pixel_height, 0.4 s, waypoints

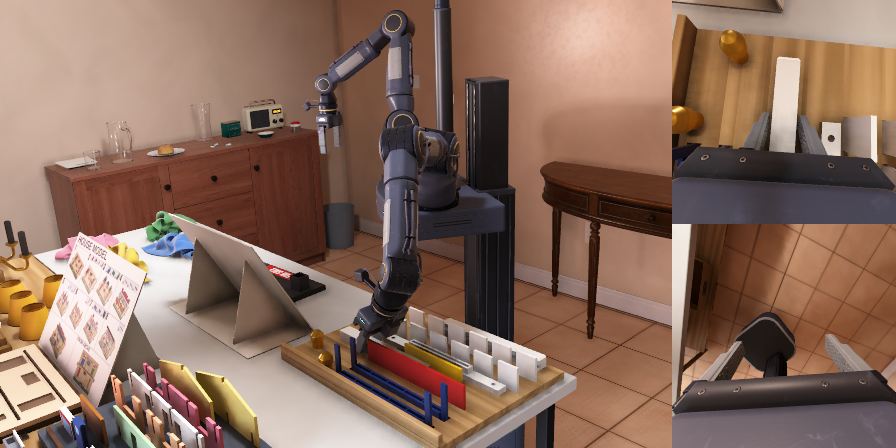R -49 440 2384, 0 100 0, 40 0 92, 110. L 25 705 1370, -31 86 40, 79 0 62, 39. Base. Camera 737, -2 29 96, 100 7 0

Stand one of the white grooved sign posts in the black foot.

R330146297500500500500 L367342034500500500461 B500500500
